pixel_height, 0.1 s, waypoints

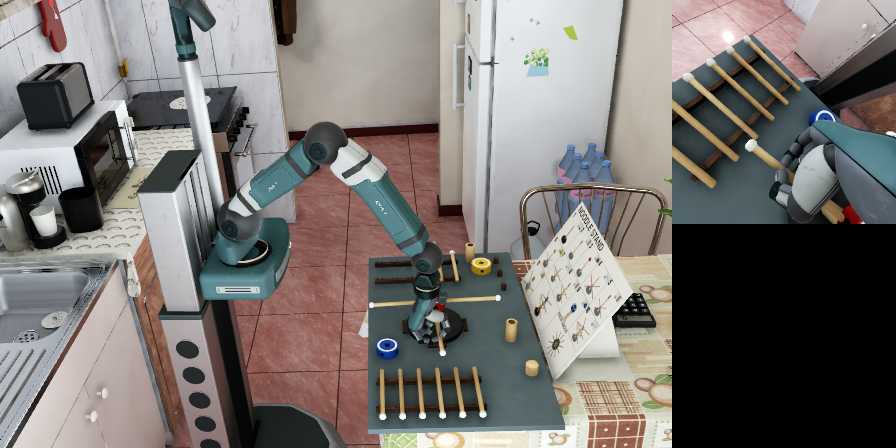R 177 1110 1330, 60 80 -4, -80 60 5, 0, tips 18 36 105, 19 54 108, 6 45 63. Base. Camera 1192, -4 50 87, 100 8 0

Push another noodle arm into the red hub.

R440338082500500500500t503520487i505479482m500500500 B500500500
